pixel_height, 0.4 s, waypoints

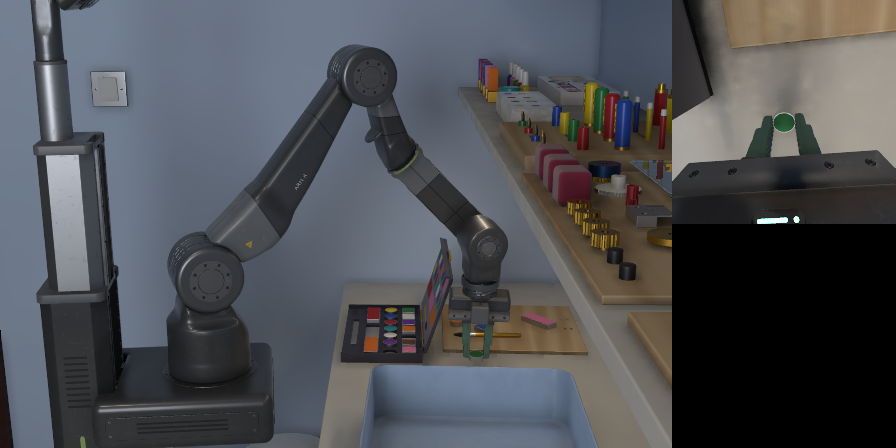R 254 686 1669, -2 99 12, 99 3 -10, 26. Base. Camera 731, 0 25 97, 100 2 0

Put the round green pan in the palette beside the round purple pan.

R428344059500500500474 B500500500
